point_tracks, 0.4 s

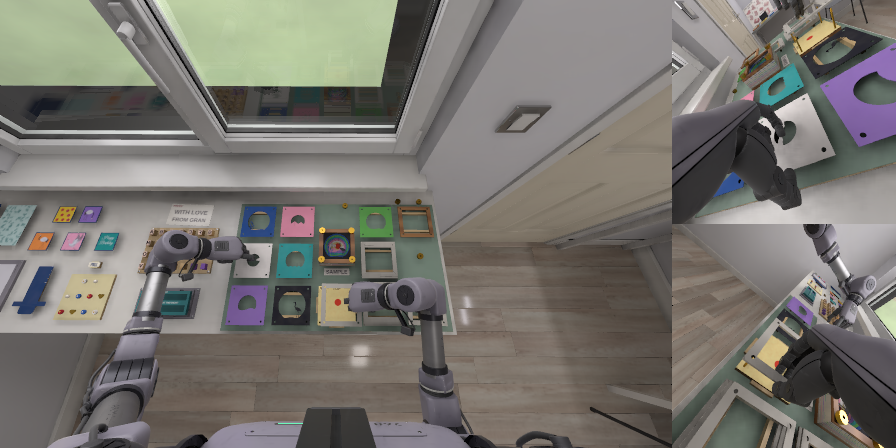R 71 247 687, -2 36 93, -100 2 -3, 9, tips 15 35 124, 21 59 125, 5 58 125, -12 42 56, -28 39 51. L -337 127 794, 0 37 93, -98 19 -7, 30, tips 15 -16 109, 24 -77 109, 5 -44 74, -11 -40 66, -27 -37 59. Base. Head 0 69. Camera 814, 0 -36 -93
0: (363.4, 302.5, 0.575)
1: (362.9, 303.6, 0.687)
2: (353.4, 303.9, 0.686)
3: (0.015, 0.035, 0.124)
4: (0.021, 0.059, 0.125)
5: (0.005, 0.058, 0.125)
6: (-0.012, 0.042, 0.056)
7: (-0.028, 0.039, 0.051)
10: (224.3, 250.1, 0.682)
11: (232.8, 260.1, 0.792)
12: (247.0, 257.3, 0.796)
13: (0.015, -0.016, 0.109)
14: (0.024, -0.077, 0.109)
15: (0.005, -0.044, 0.074)
16: (-0.011, -0.040, 0.066)
17: (-0.027, -0.037, 0.059)
base: (0.000, 0.000, 0.000)
head: (0.002, 1.198)

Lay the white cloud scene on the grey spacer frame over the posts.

0: (358.8, 303.8, 0.580)
1: (357.0, 304.1, 0.693)
2: (350.5, 304.3, 0.692)
3: (0.016, 0.049, 0.120)
4: (0.021, 0.052, 0.123)
5: (0.005, 0.051, 0.122)
7: (-0.027, 0.039, 0.052)
10: (226.2, 251.3, 0.694)
11: (234.3, 260.9, 0.804)
12: (248.3, 258.2, 0.808)
14: (0.023, -0.077, 0.109)
15: (0.005, -0.044, 0.073)
head: (-0.001, 1.198)
